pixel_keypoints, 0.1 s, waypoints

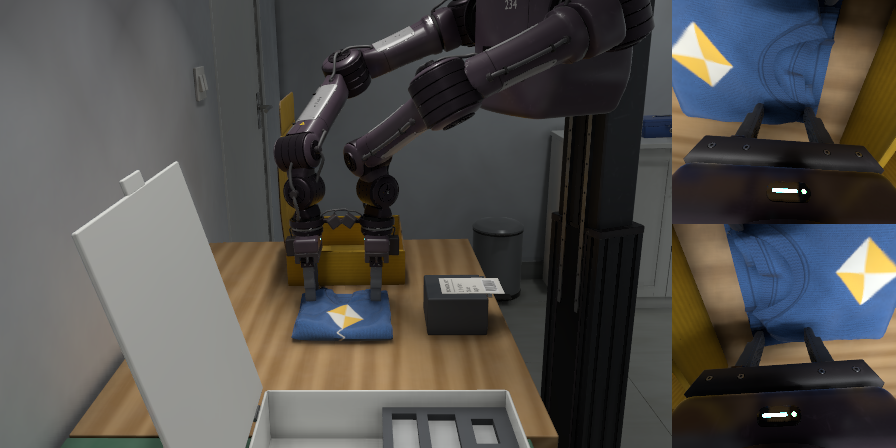R -49 135 1329, 6 97 24, -5 24 -97, 57. L 81 134 1322, 0 97 23, 5 -23 97, 57. Base. Camera 554, -3 -96 -29

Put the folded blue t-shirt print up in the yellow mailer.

R472518503477593502474612502 L539516502538592502539611502 B500500500
